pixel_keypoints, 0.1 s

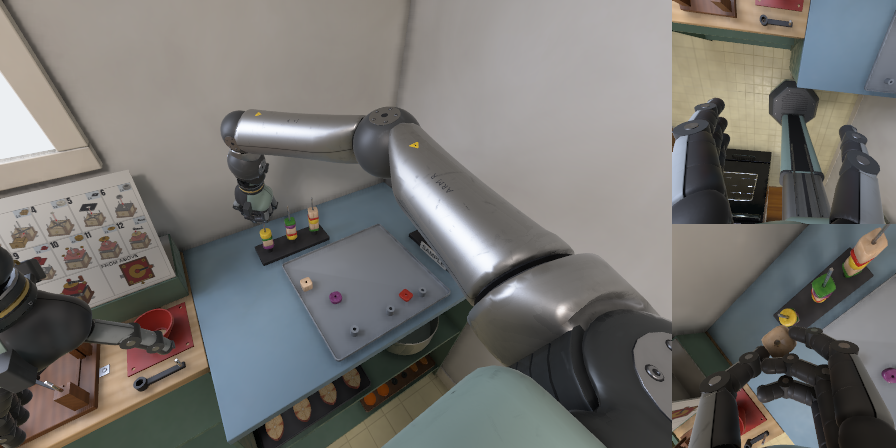R -220 -23 798, -14 47 87, 98 19 5, 0, tips 0 -26 145, 23 14 147, 0 -15 123, -23 -20 110. L -289 184 338, 0 75 67, 85 -35 39, 126, tips 0 76 145, 23 -74 147, 0 -74 147, -23 -74 147. Base. Head -32 42. Camera 728, 0 -74 -67

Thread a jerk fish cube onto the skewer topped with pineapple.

R418449508t500503499i500497499m500500500r500500500 L185652501 B500500500
